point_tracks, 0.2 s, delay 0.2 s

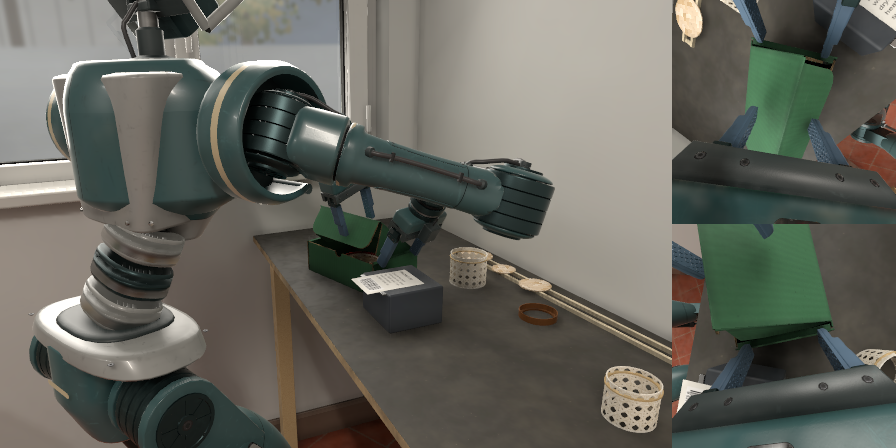R 134 64 1081, -30 73 61, 76 -20 62, 90. L 45 -6 1119, 24 86 45, -72 47 -51, 71. Base. Camera 454, -2 -96 -29
0: (422.0, 210.7, 1.008)
1: (380.4, 259.9, 1.047)
2: (416.0, 247.3, 1.115)
10: (342.9, 170.2, 1.064)
11: (340.6, 230.3, 1.095)
12: (370.0, 210.6, 1.142)
base: (0.000, 0.000, 0.000)

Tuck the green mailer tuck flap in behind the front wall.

0: (421.3, 214.0, 1.010)
1: (380.5, 263.7, 1.048)
2: (416.2, 250.5, 1.116)
10: (344.1, 185.1, 1.075)
11: (343.5, 243.1, 1.109)
12: (369.7, 224.8, 1.151)
